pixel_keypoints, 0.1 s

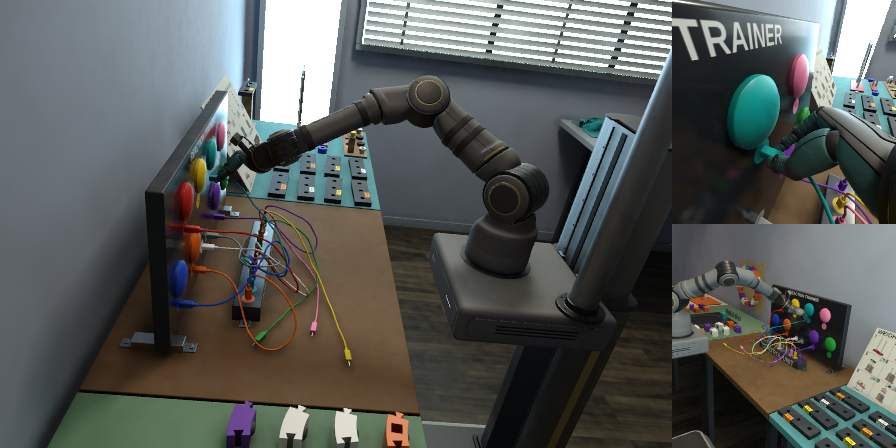R -271 -110 1216, -78 58 24, -9 -49 87, 0, tips 14 30 104, 13 47 105, 5 38 53. Base. Camera 734, 12 -87 -48

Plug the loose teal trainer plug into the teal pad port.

R419381498381431500382427495t504532483i507467480m500500500 B500500500
